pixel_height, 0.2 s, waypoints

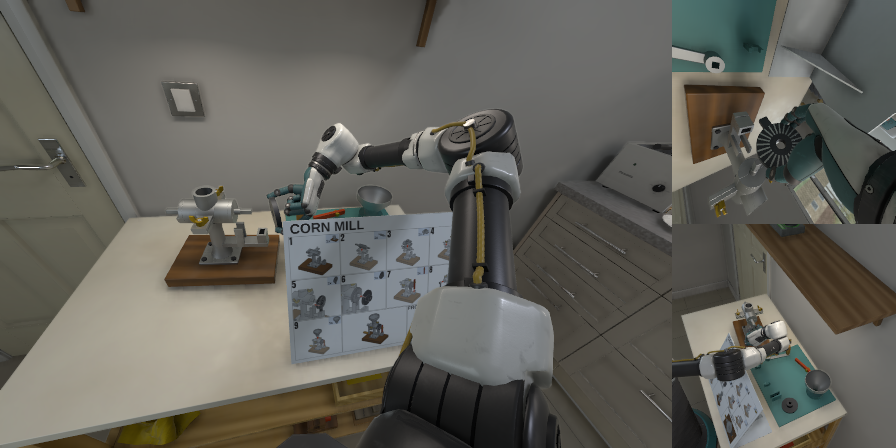R -115 353 477, -91 38 -14, 36 62 -70, 72, tips 15 4 124, 24 91 125, 6 91 125, -10 43 56, -22 42 50. Base. Head -52 34. Camera 549, 5 62 78, 100 -8 0

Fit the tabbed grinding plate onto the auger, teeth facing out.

R268210194496523502485t501537495i498480500m500480497r500500500l501499501 B500500500
